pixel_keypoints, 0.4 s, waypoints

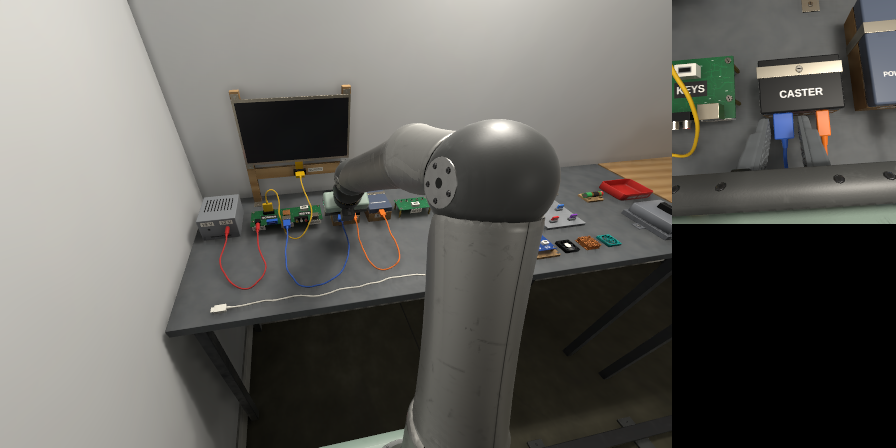R 16 -23 787, -9 35 93, 98 -12 13, 28. Base. Head -10 40. Camera 540, 0 -77 -64

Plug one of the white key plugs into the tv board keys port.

R510458489495487490514484491 B500500500
